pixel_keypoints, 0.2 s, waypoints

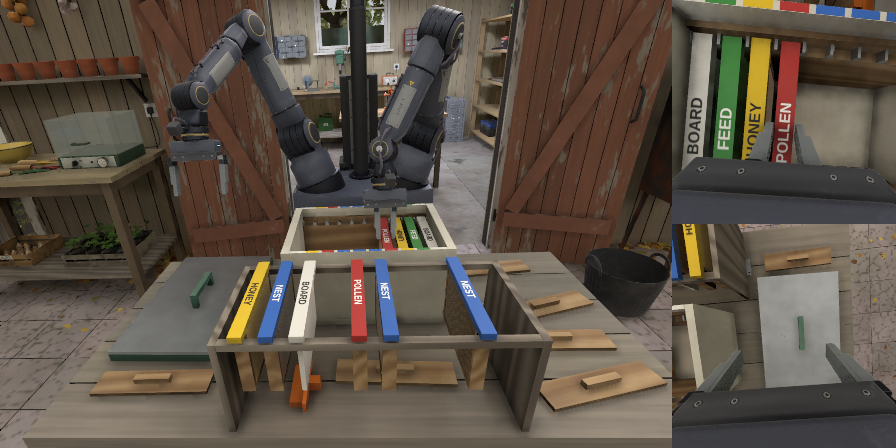R -338 -85 911, 4 98 18, -100 4 6, 110. L 134 28 981, 4 99 10, -100 3 6, 28. Base. Camera 639, -5 -90 -43

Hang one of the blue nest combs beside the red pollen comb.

R360375500 L547446498540513498557512498 B500500500
